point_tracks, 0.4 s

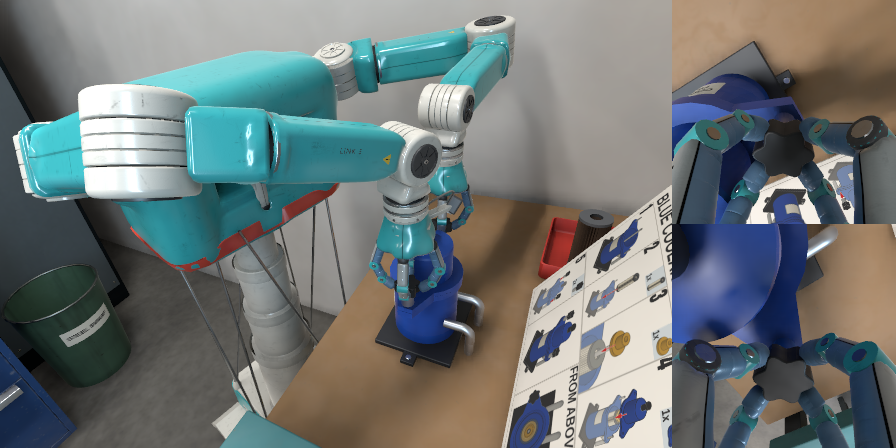R 108 90 606, 11 83 55, -26 56 -79, 30, tips 0 -22 122, 23 0 122, 0 22 121, -23 0 122. L 194 -2 728, 11 83 54, 24 -55 80, 31, tips 0 23 122, 22 0 123, 0 -22 122, -21 0 123. Base. Camera 596, -12 -83 -54
0: (404.7, 216.1, 0.540)
1: (408.0, 271.4, 0.626)
2: (404.2, 293.7, 0.586)
3: (0.000, -0.022, 0.122)
4: (0.023, 0.000, 0.122)
5: (0.000, 0.022, 0.121)
6: (-0.023, 0.000, 0.122)
10: (443.2, 161.9, 0.663)
11: (441.2, 214.3, 0.749)
12: (440.6, 229.7, 0.708)
13: (0.000, 0.023, 0.122)
14: (0.022, 0.000, 0.123)
15: (0.000, -0.022, 0.122)
16: (-0.021, 0.000, 0.123)
base: (0.000, 0.000, 0.000)

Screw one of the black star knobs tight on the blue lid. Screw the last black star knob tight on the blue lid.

0: (405.0, 215.6, 0.540)
1: (409.8, 274.3, 0.619)
2: (402.8, 289.5, 0.593)
3: (0.000, -0.003, 0.112)
4: (-0.006, -0.002, 0.105)
5: (0.000, -0.005, 0.105)
6: (0.007, -0.002, 0.104)
10: (442.4, 161.7, 0.663)
11: (440.9, 216.2, 0.743)
12: (439.8, 227.2, 0.714)
13: (0.000, 0.000, 0.111)
14: (-0.011, 0.001, 0.102)
15: (0.000, 0.009, 0.103)
16: (0.011, 0.001, 0.102)
